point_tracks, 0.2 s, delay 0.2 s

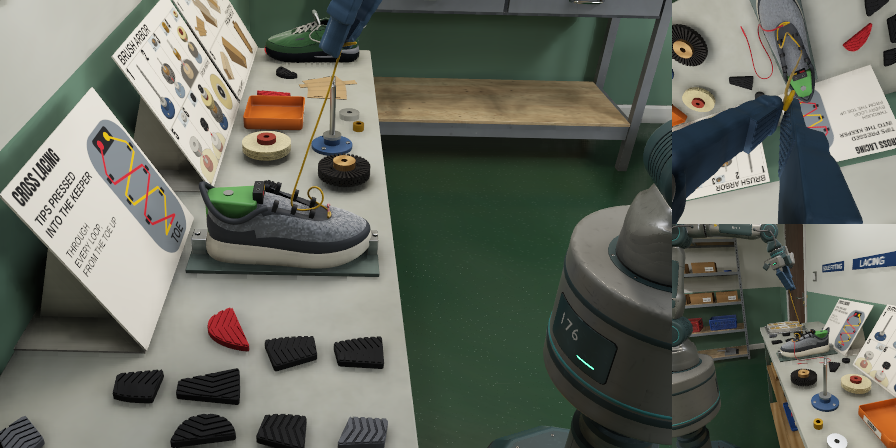R -4 -254 951, -36 76 53, -57 27 -77, 4. Base. Camera 1502, 2 -84 -54
0: (365.4, -38.2, 0.887)
1: (337.3, 43.4, 0.961)
2: (327.6, 44.5, 0.942)
base: (0.000, 0.000, 0.000)

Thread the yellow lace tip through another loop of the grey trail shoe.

0: (407.5, -36.2, 0.895)
1: (364.9, 40.5, 0.963)
2: (357.8, 41.0, 0.942)
